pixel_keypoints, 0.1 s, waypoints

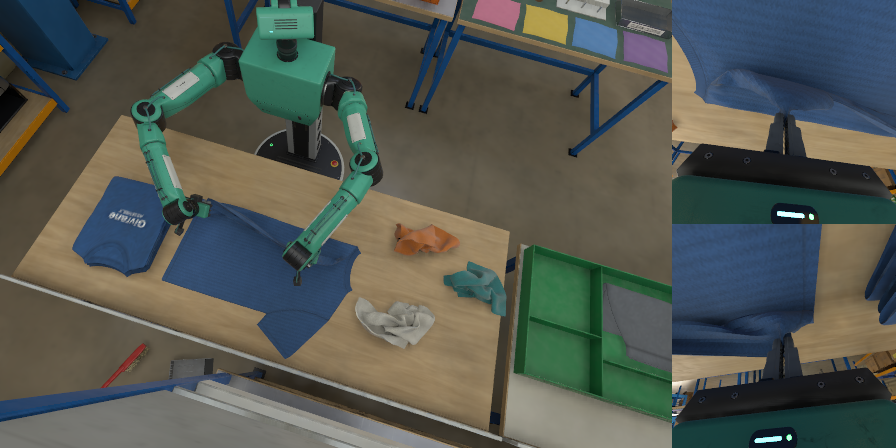R -506 -80 1344, 9 -19 98, -96 -29 3, 3. L -110 96 1256, 4 -1 100, -96 -29 3, 4. Base. Camera 2123, 8 -37 -93

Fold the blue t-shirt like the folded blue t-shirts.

R355466491372461492370459492 L469520479471516481474518481 B500500500
